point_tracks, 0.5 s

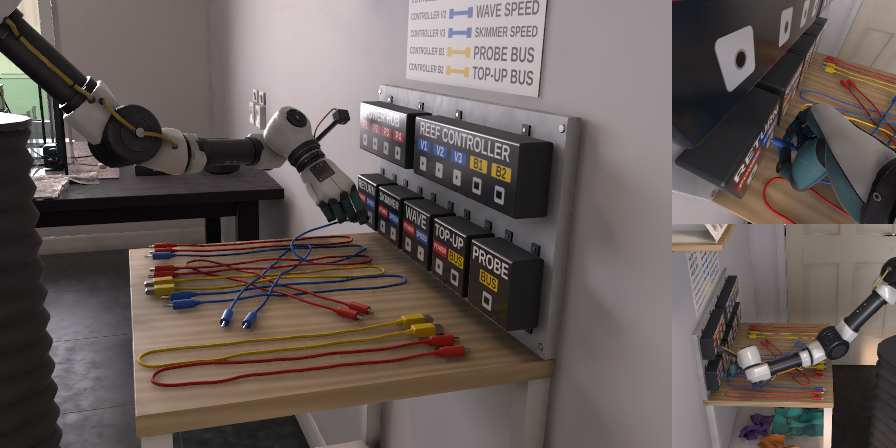R 43 -2 1268, 44 81 39, 35 24 -90, 0, tips 15 39 105, 18 61 108, 6 45 63, -10 43 56, -22 42 51. Base. Camera 373, 1 -97 -26
0: (329.9, 167.9, 1.222)
1: (356.1, 220.8, 1.277)
2: (360.2, 223.4, 1.259)
3: (0.015, 0.039, 0.105)
4: (0.018, 0.061, 0.108)
5: (0.006, 0.045, 0.063)
6: (-0.010, 0.043, 0.056)
7: (-0.022, 0.042, 0.051)
base: (0.000, 0.000, 0.000)

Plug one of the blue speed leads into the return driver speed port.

0: (330.6, 167.9, 1.221)
1: (357.0, 220.5, 1.278)
2: (361.2, 223.1, 1.260)
3: (0.022, 0.062, 0.088)
4: (0.023, 0.038, 0.091)
5: (0.006, 0.044, 0.063)
7: (-0.021, 0.041, 0.051)
base: (0.000, 0.000, 0.001)
